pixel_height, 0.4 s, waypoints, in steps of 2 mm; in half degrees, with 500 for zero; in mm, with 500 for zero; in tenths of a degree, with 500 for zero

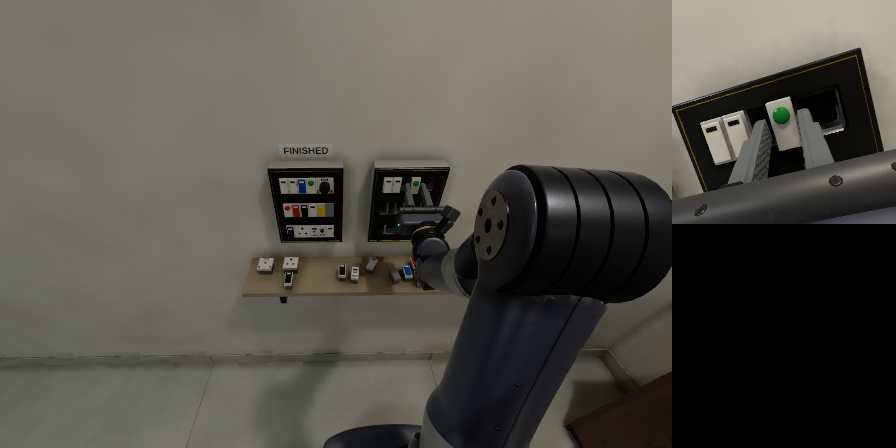R 197 351 559, -2 -27 96, 100 0 2, 28. Base. Camera 1459, 0 64 77, 100 0 0

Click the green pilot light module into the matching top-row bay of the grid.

R415194550463499499500 B500500500
